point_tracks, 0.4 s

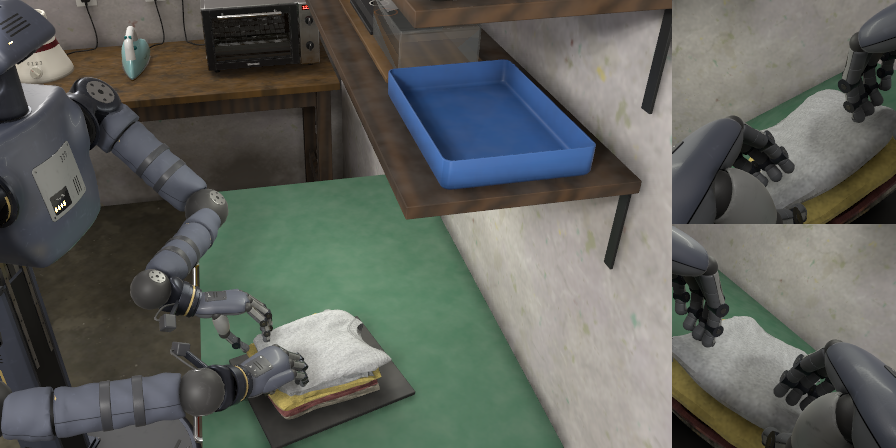R -102 282 1276, 21 52 83, 70 -67 24, 29, tips 15 25 124, 21 69 125, 4 69 125, -12 69 121, -28 71 109. L -158 225 1362, 45 77 45, -87 49 2, 30, tips 15 -24 124, 21 -69 126, 4 -69 125, -13 -69 121, -28 -71 109. Base. Camera 1856, -2 -83 -56
0: (258.3, 354.2, 1.177)
1: (268.5, 388.5, 1.270)
2: (288.2, 368.9, 1.282)
3: (0.015, 0.025, 0.124)
4: (0.021, 0.069, 0.125)
5: (0.004, 0.069, 0.125)
6: (-0.012, 0.069, 0.121)
7: (-0.028, 0.071, 0.109)
10: (221.1, 294.1, 1.308)
11: (242.2, 345.6, 1.362)
12: (264.5, 333.0, 1.361)
13: (0.015, -0.024, 0.124)
14: (0.021, -0.069, 0.126)
15: (0.004, -0.069, 0.125)
16: (-0.013, -0.069, 0.121)
17: (-0.028, -0.071, 0.109)
base: (0.000, 0.000, 0.000)

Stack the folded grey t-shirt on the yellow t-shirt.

0: (261.7, 345.6, 1.171)
1: (271.7, 380.6, 1.264)
2: (291.5, 360.9, 1.276)
5: (0.004, 0.070, 0.125)
7: (-0.028, 0.072, 0.109)
10: (223.9, 286.4, 1.301)
11: (245.0, 338.5, 1.356)
12: (267.4, 325.8, 1.355)
13: (0.015, -0.025, 0.124)
14: (0.021, -0.070, 0.126)
15: (0.004, -0.069, 0.126)
16: (-0.013, -0.069, 0.122)
17: (-0.027, -0.072, 0.109)
